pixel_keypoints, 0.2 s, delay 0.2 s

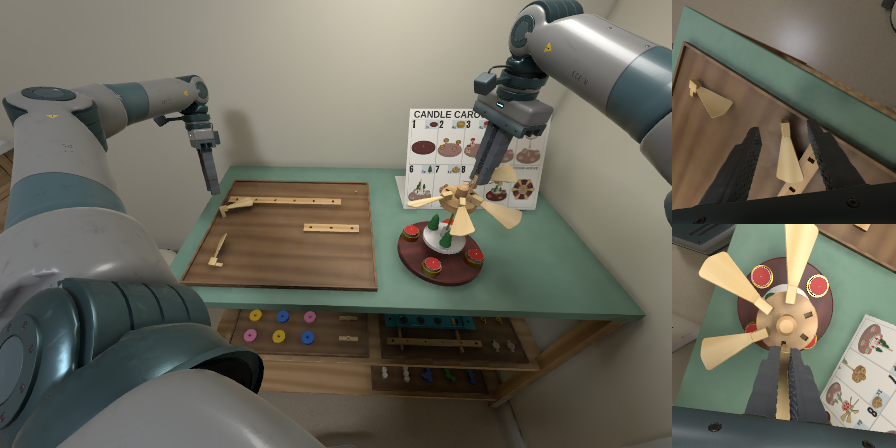R 311 -103 586, 0 73 69, -25 -67 70, 11. L -362 -105 801, 7 93 37, -55 -27 79, 55. Base. Head 40 43. Camera 567, 0 -73 -68

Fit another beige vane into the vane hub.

R666346500645431507640424494 L370386498379446484382449524 B500500500
